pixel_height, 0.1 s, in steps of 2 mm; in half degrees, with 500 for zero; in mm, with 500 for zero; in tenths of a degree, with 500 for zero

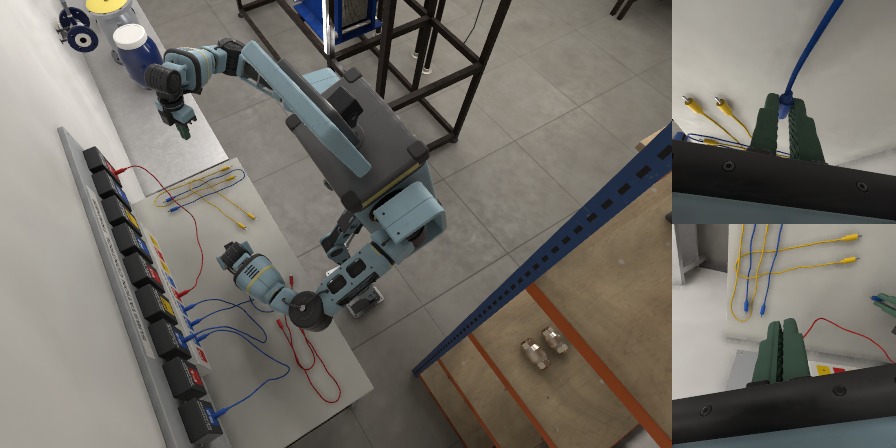R -483 986 849, -4 100 -7, 83 -1 -55, 2. L -366 1294 574, -28 86 43, -83 1 -56, 12. Base. Camera 2128, -1 88 47, 100 1 0

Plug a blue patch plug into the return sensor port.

R184134571500500500504 L244245425500498499488 B500500500
